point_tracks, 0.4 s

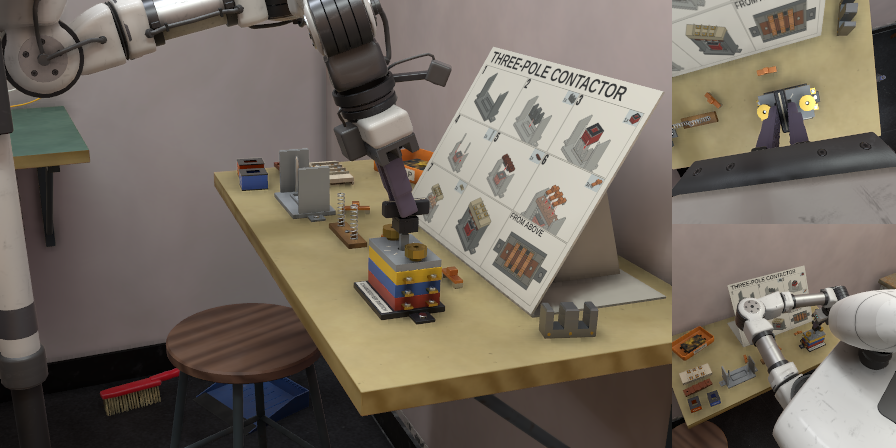R 78 -25 1003, 33 85 41, 29 32 -90, 13. Base. Camera 424, 0 -95 -32
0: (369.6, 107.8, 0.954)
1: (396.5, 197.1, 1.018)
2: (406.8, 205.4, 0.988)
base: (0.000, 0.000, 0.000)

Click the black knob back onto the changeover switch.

0: (369.4, 115.8, 0.957)
1: (397.5, 205.2, 1.017)
2: (405.5, 211.9, 0.994)
